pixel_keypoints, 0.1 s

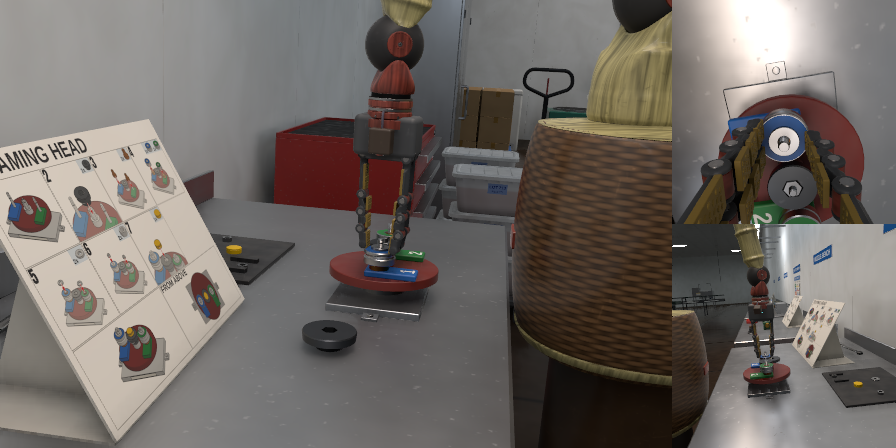R 68 18 1074, -5 97 23, -94 -13 31, 37. Camera 373, 5 -97 -23

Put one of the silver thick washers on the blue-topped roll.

R549381497563505497524497498
